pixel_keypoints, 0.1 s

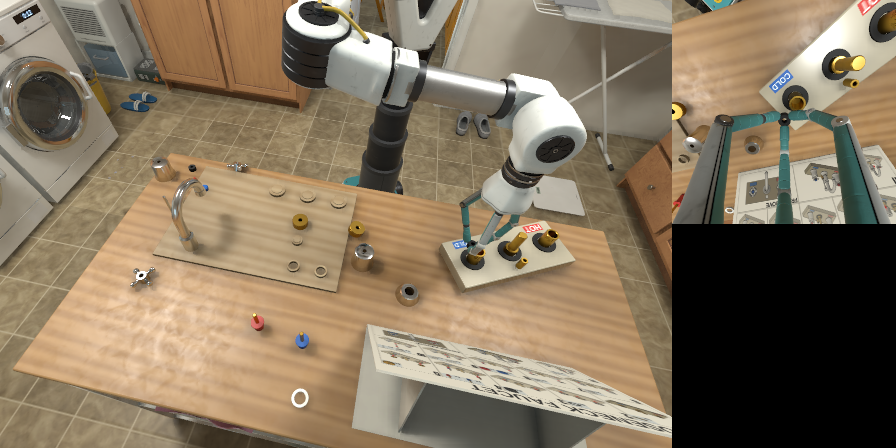R 295 42 716, -4 60 80, 57 68 -47, 14, tips 0 -13 199, 12 8 199, -11 8 199. Base. Camera 698, 5 -59 -81

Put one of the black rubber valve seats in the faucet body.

R671476518642523511649533520t500510497i485491494m514492494 B500500500
